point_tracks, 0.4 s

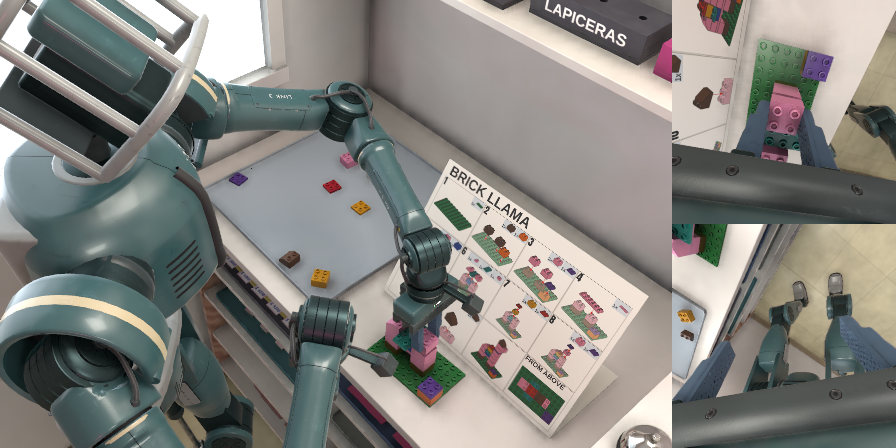R -22 223 1055, -5 49 87, -8 87 -49, 110. L 155 197 1245, 8 75 66, -74 49 -47, 30. Base. Camera 1120, -1 -71 -71
0: (322.7, 347.3, 0.950)
1: (323.6, 333.5, 1.087)
2: (315.7, 419.5, 1.023)
10: (425.1, 289.1, 1.165)
11: (414.7, 344.9, 1.233)
12: (434.3, 328.6, 1.256)
base: (0.000, 0.000, 0.000)

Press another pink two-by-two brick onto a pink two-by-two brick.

0: (322.7, 347.3, 0.950)
1: (323.6, 333.5, 1.087)
2: (315.7, 419.6, 1.023)
10: (425.1, 292.8, 1.172)
11: (420.6, 343.1, 1.246)
12: (428.5, 336.6, 1.256)
